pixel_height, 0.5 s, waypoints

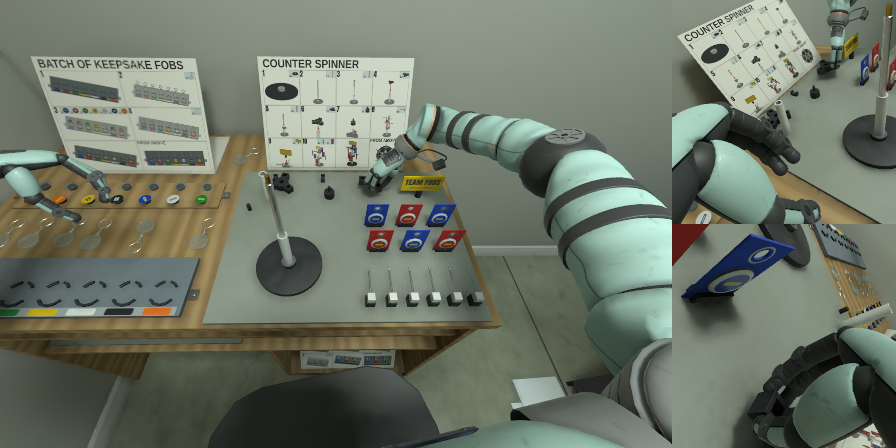R 122 501 514, -6 98 16, -93 0 -37, 15, tips 13 24 104, 20 52 105, 5 52 105. L -368 301 262, 44 86 -25, -48 0 -87, 31, tips 12 -17 105, 20 -61 106, 5 -61 106. Base. Head -10 48. Camera 551, 1 79 61, 100 -2 0

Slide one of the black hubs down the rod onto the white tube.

R349173192500464500486t502515496i499492497m500493497 L086204250500500500501t500500500i500500500m500500500 B500500500
